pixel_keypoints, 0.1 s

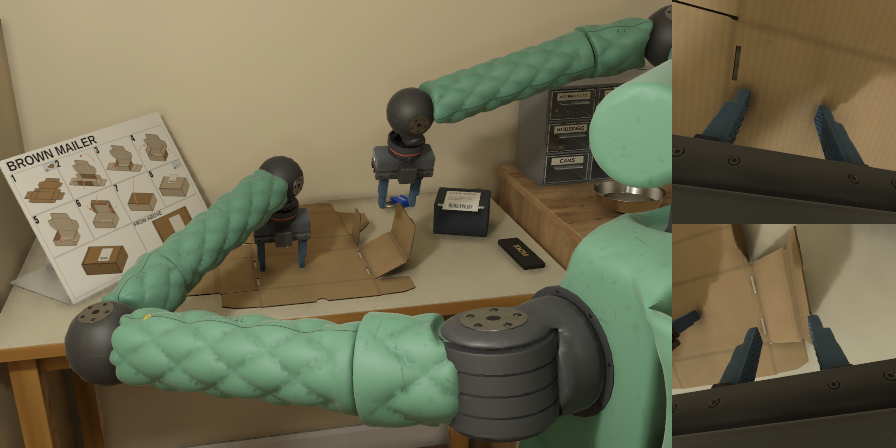R 121 -47 1531, -7 74 67, 98 -6 16, 50. L -111 79 1591, -3 79 61, 98 -9 15, 69. Camera 698, -2 -92 -38

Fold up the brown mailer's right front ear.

R578409473550483472585482474 L445497504469562503423569503
